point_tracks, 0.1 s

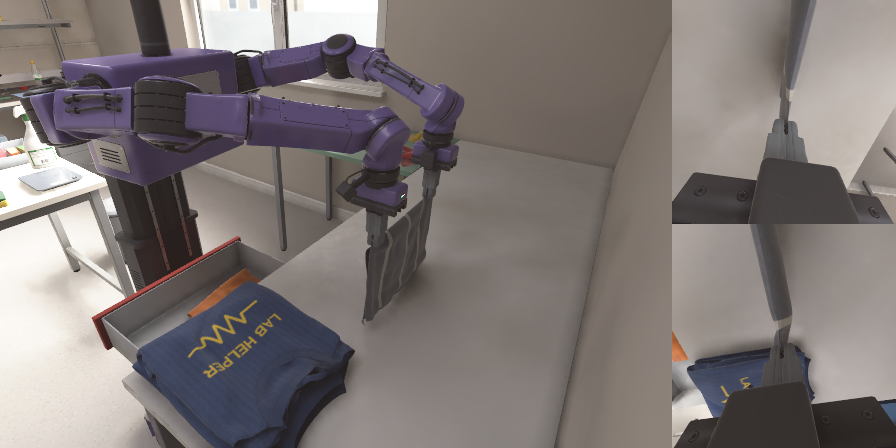R 79 28 743, 0 86 51, 81 30 -50, 3. L 231 -79 927, -1 86 51, -81 -30 50, 3. Base. Camera 1416, 0 -86 -50
0: (378.6, 181.6, 0.682)
1: (370.0, 235.3, 0.749)
2: (380.0, 238.9, 0.737)
10: (435.2, 144.1, 0.867)
11: (424.0, 189.9, 0.933)
12: (432.6, 192.2, 0.921)
base: (0.000, 0.000, 0.000)

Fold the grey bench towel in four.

0: (378.5, 181.6, 0.682)
1: (370.2, 235.4, 0.748)
2: (379.7, 238.8, 0.737)
10: (435.1, 144.2, 0.867)
11: (423.6, 189.8, 0.933)
12: (432.9, 192.4, 0.921)
